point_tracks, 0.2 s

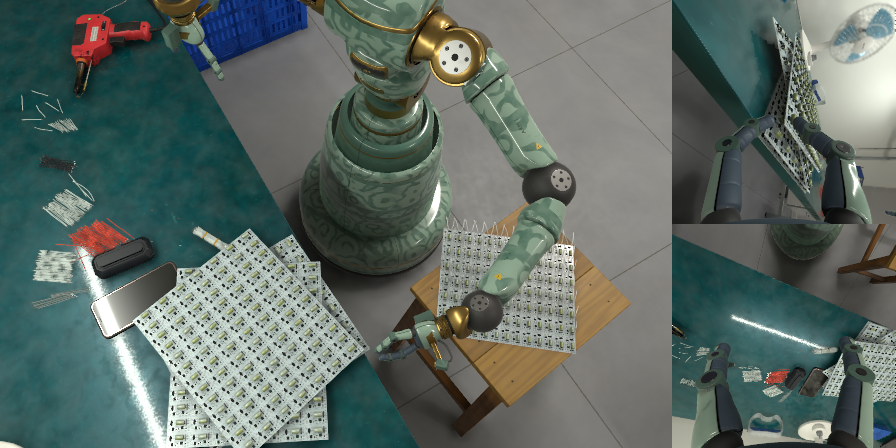R -226 -265 953, 0 42 91, 81 53 -24, 83, tips 0 -50 96, 0 49 97. L 76 209 948, -91 40 8, -33 -61 -72, 14, tips 0 13 97, 0 -13 97. Camera 1738, 0 -43 -91
0: (178.7, 4.7, 0.844)
1: (172.6, 46.2, 0.965)
2: (220.4, 75.5, 0.940)
3: (0.000, -0.050, 0.096)
4: (0.000, 0.049, 0.097)
10: (450.3, 323.0, 0.938)
11: (378.8, 347.0, 0.935)
12: (384.6, 356.5, 0.960)
13: (0.000, 0.013, 0.097)
14: (0.000, -0.013, 0.097)

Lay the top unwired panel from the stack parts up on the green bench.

0: (178.6, 4.5, 0.844)
1: (172.6, 46.2, 0.965)
2: (220.3, 75.4, 0.940)
10: (443.5, 337.4, 0.926)
11: (368.5, 351.5, 0.936)
12: (374.8, 362.1, 0.959)
